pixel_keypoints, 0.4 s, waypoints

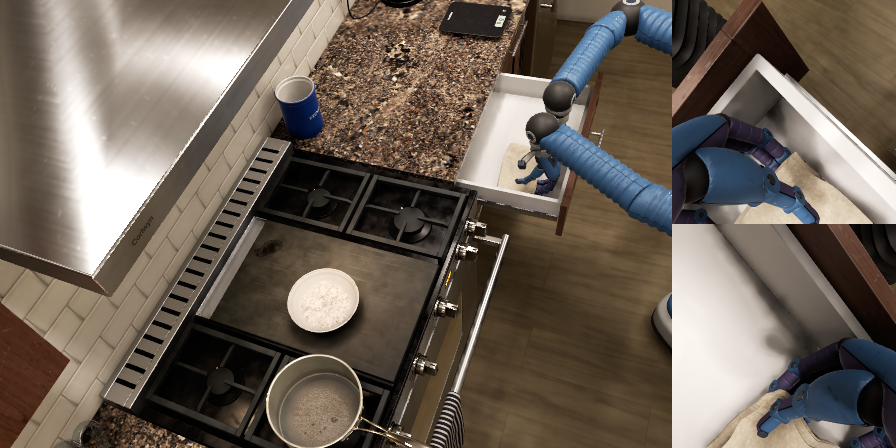R 623 -229 1945, -41 40 82, 84 53 16, 0, tips 15 34 144, 24 49 142, 6 49 144, -11 43 138. L 567 -118 1869, -31 36 88, -86 -50 -10, 32, tips 15 -18 144, 23 -65 142, 6 -65 142, -11 -66 138. Camera 2310, -17 -59 -79

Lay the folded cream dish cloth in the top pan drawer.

R726358500697387500700390500t502526496i496486493m500491495r500499499 L711413500680432500696447500t500505500i500494500m500495500r500495500
